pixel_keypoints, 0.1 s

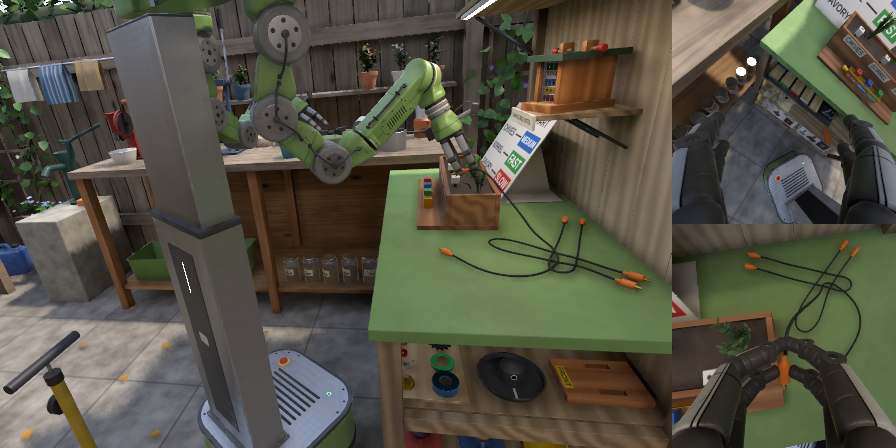R 338 -149 962, 51 84 18, -31 38 -87, 0, tips 19 -3 146, 18 6 148, -18 12 146, -18 -12 146. L -76 -374 1491, 66 71 24, 33 1 -94, 126, tips 18 74 147, 18 -74 147, -18 -74 147, -18 74 147. Base. Camera 451, -9 -92 -38

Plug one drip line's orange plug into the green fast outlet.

R600338546627388537626391538t500530478i500455463m500458471r500543470 L460325500 B500500500
